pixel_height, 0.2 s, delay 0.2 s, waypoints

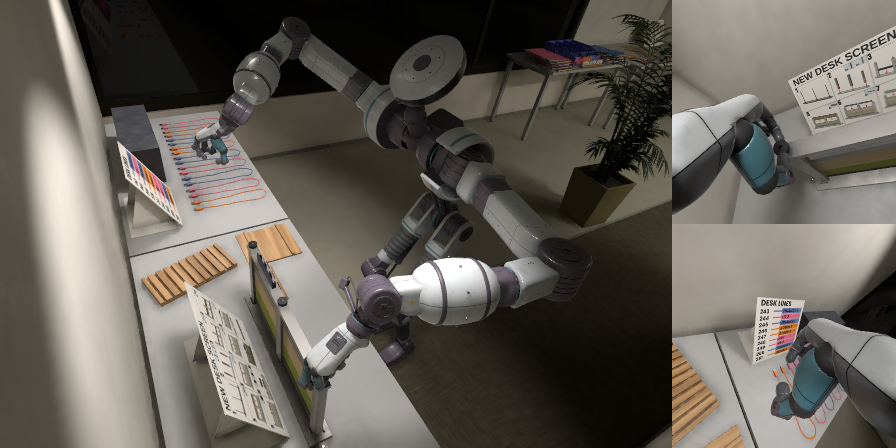R -391 795 1303, 0 100 0, -91 0 41, 24, tips 24 27 134, 25 89 135, 9 54 92. L 41 875 507, -1 100 -1, 74 1 67, 10, tips 24 -36 134, 27 -77 135, 9 -56 79. Base. Camera 1150, 5 63 78, 100 -8 0

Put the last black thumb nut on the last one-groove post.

R211161355500500500501t500500500i501500500m500500500 L322380269501500500490t501496498i501506498m500500500 B500500500
